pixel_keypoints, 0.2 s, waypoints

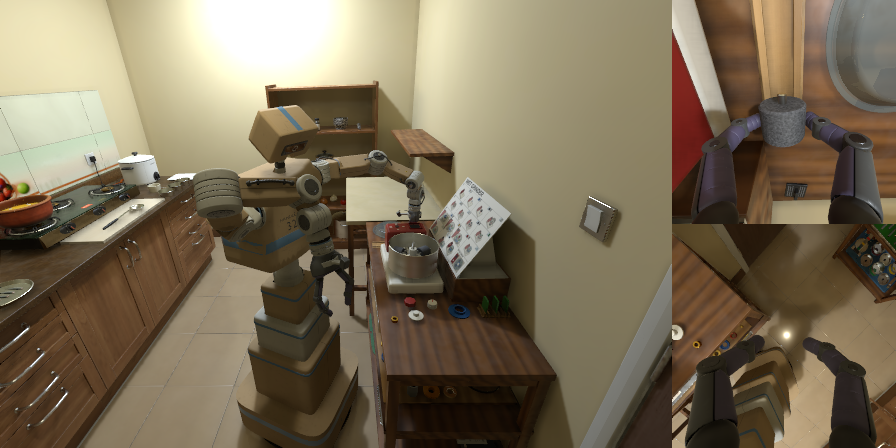R 6 211 813, 26 95 17, -77 30 -56, 45, tips 0 -31 146, 0 30 146. L 395 60 1626, 4 90 43, 3 -43 90, 43, tips 0 29 145, 0 -31 146. Base. Camera 822, -4 -90 -43

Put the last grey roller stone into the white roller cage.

R489556500510612500491628500t500500500i500501500 L576472489575502485576507493t500454474i500562455 B500500500
